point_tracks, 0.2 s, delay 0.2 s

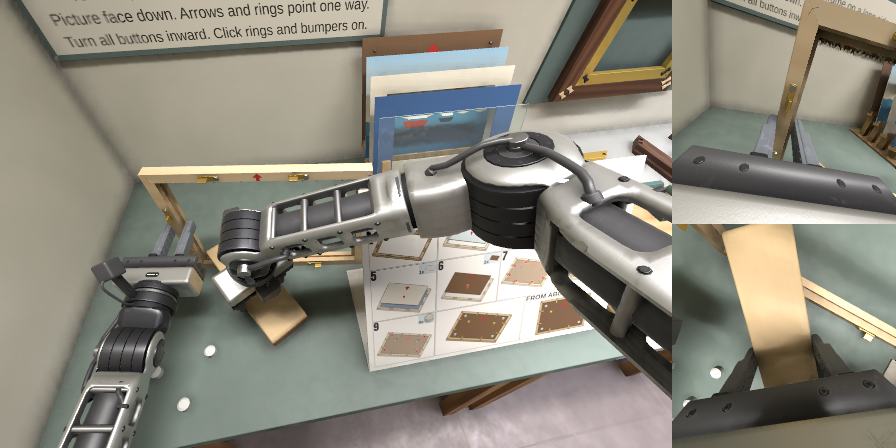R -136 120 546, -14 48 87, 74 -53 41, 71. L -271 7 530, -2 -77 63, 100 -2 1, 21. Base. Head 5 50. Camera 533, 0 -64 -77
0: (252.8, 265.6, 0.442)
1: (236.8, 306.0, 0.527)
2: (279.9, 274.5, 0.565)
10: (155.6, 289.8, 0.453)
11: (191.7, 226.8, 0.530)
12: (167.9, 227.3, 0.529)
base: (0.000, 0.000, 0.000)
head: (0.087, 0.871)

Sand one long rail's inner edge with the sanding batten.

0: (241.2, 251.0, 0.459)
1: (230.5, 291.2, 0.545)
2: (268.3, 264.7, 0.579)
10: (156.2, 289.9, 0.454)
11: (186.2, 227.3, 0.531)
12: (174.7, 227.5, 0.531)
